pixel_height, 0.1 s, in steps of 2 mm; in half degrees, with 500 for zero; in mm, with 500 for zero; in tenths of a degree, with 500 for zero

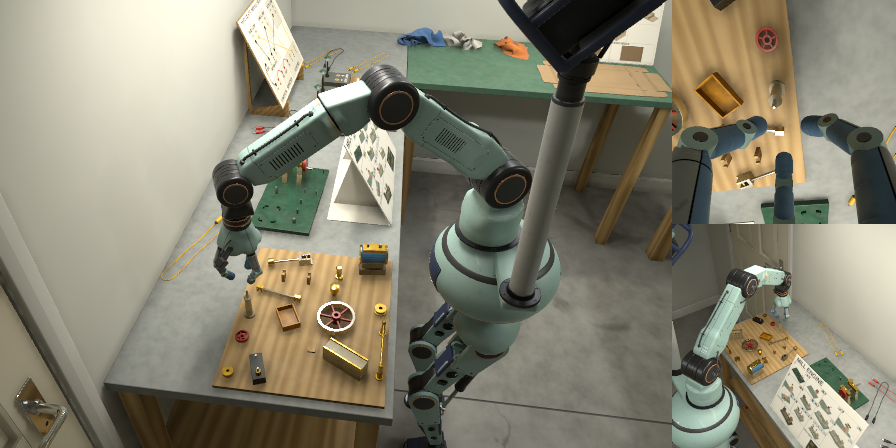R -189 857 835, 0 100 0, -70 0 71, 37, tips 0 -26 146, 23 13 146, -23 13 147. Base. Camera 1853, 2 65 76, 100 -3 0

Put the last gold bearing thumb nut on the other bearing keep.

R236294492500486500499i500500500m500500500 B500500500
